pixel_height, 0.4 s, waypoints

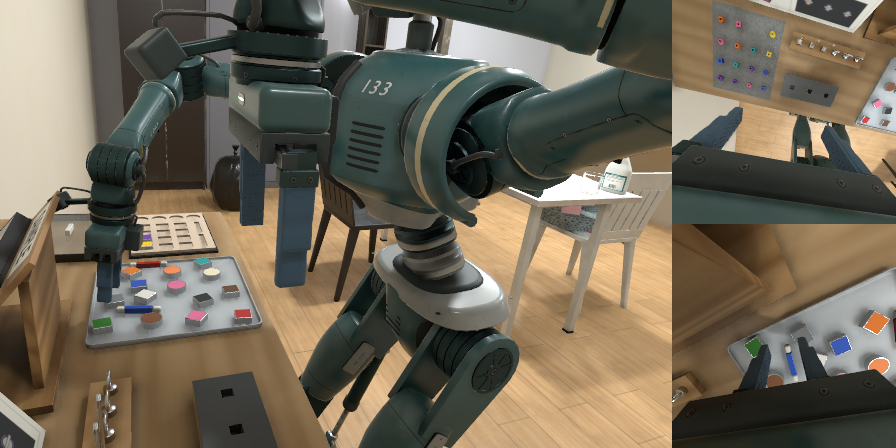R -339 403 702, -10 99 -2, -16 0 99, 39. L -41 146 355, 0 100 0, -37 0 93, 110. Base. Camera 455, 3 34 94, 100 -9 0

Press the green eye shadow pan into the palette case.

R100303049498462503500 L268236309
